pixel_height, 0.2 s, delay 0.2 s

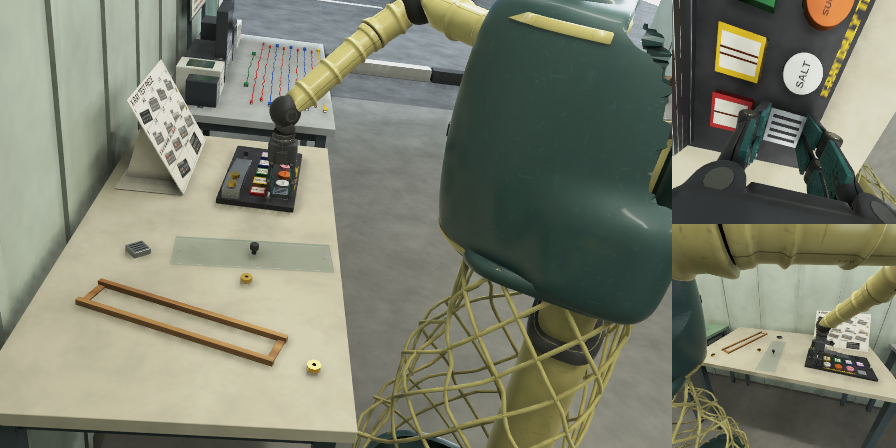R -56 795 1617, 4 100 -4, 100 -4 -1, 43. Base. Camera 835, 6 48 87, 99 -13 0

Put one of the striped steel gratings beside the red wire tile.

R280188038505500504488 B500500500
